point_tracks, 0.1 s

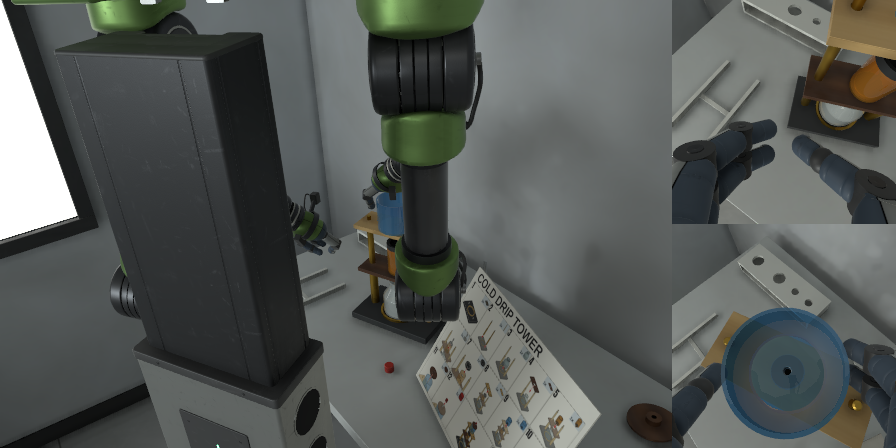R 138 -48 1371, 14 44 89, 99 -3 -14, 93, tips 0 -55 145, 12 54 147, -12 55 147. L -25 56 1390, 35 44 82, 87 16 -46, 12, tips 0 15 145, 12 -14 146, -12 -14 147. Base. Camera 1690, -10 -87 -48
0: (391.3, 176.5, 1.264)
1: (370.0, 203.4, 1.379)
2: (418.5, 201.6, 1.363)
3: (0.000, -0.055, 0.145)
4: (0.012, 0.054, 0.147)
5: (-0.012, 0.055, 0.147)
10: (304.2, 224.4, 1.291)
11: (330.3, 248.0, 1.382)
12: (318.4, 245.5, 1.397)
13: (0.000, 0.015, 0.145)
14: (0.012, -0.014, 0.146)
15: (-0.012, -0.014, 0.147)
base: (0.000, 0.000, 0.000)

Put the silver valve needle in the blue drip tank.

0: (391.3, 176.5, 1.264)
1: (368.2, 203.4, 1.379)
2: (420.3, 201.5, 1.362)
3: (0.000, -0.059, 0.145)
4: (0.012, 0.059, 0.147)
5: (-0.012, 0.059, 0.147)
10: (304.2, 224.4, 1.291)
11: (330.3, 247.9, 1.382)
12: (318.4, 245.5, 1.397)
13: (0.000, 0.016, 0.145)
14: (0.012, -0.015, 0.147)
15: (-0.012, -0.015, 0.147)
